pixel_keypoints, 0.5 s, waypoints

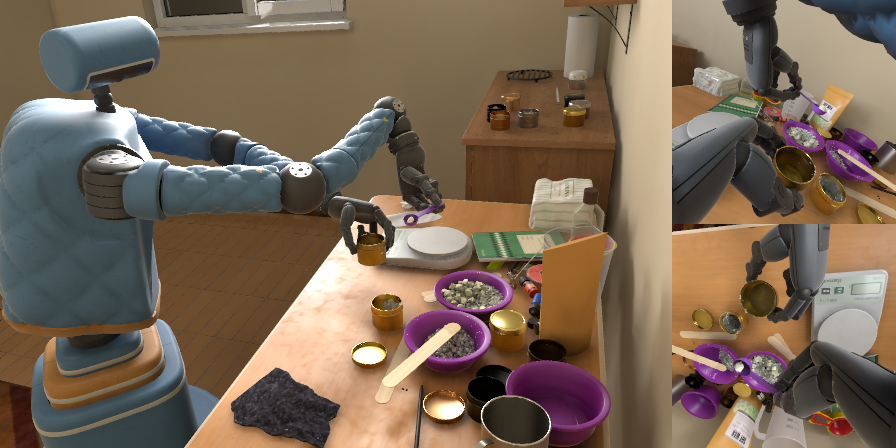R 197 -41 1146, 51 54 -67, 0 77 63, 0, tips 18 40 123, 24 54 124, 6 53 124, -14 42 56. L 72 43 1196, 21 84 -50, -98 16 -14, 52, tips 17 -10 124, 27 -80 124, 6 -78 124, -14 -43 57. Camera 667, -9 -90 -43

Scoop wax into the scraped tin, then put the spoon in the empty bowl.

R550398516571447518571458519t502517493i499490496m500494497r500500500 L520459500520533501547526499t501486499i499507499m500506499r500501500
